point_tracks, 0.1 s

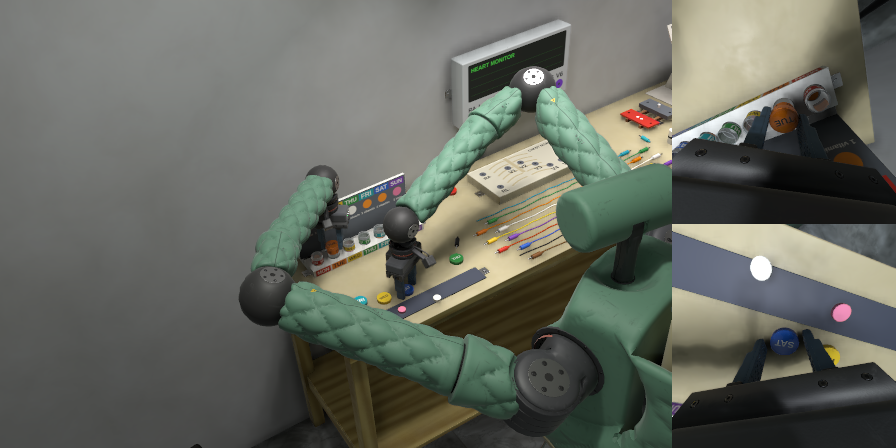R 184 165 1835, 13 79 60, -53 57 -63, 51. L -11 55 1938, 12 79 60, -98 -1 20, 37. Base. Camera 1279, -12 -79 -61
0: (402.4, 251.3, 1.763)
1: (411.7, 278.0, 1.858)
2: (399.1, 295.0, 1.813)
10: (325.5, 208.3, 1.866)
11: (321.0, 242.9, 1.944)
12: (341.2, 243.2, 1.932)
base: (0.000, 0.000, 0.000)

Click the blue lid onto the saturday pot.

0: (402.5, 251.4, 1.763)
1: (409.6, 281.0, 1.850)
2: (401.4, 292.1, 1.821)
10: (325.6, 208.2, 1.866)
11: (323.0, 243.0, 1.943)
12: (339.2, 243.2, 1.933)
